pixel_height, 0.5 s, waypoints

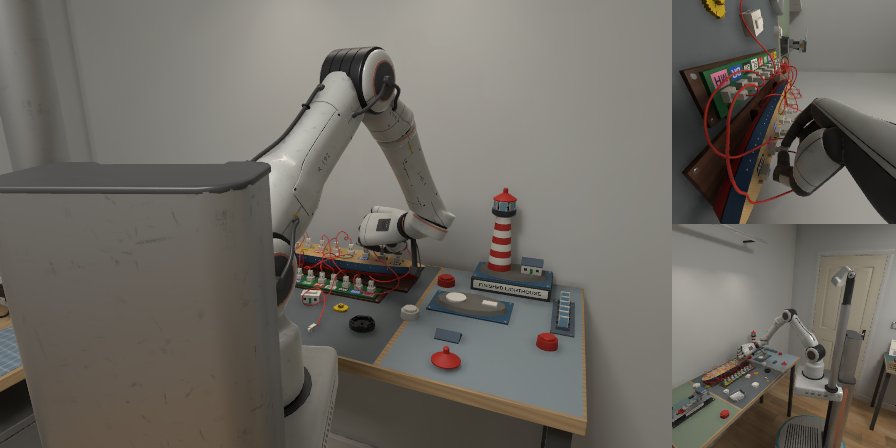R 122 451 1238, 18 59 79, -94 -12 31, 0, tips 24 52 154, 26 79 156, 9 64 89, -14 61 79, -31 60 72. Base. Camera 534, -1 29 96, 100 2 0

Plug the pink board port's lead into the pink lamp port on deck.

R382249080500500500500t504525486i505476485m500500500r500500500l501500500 B500500500
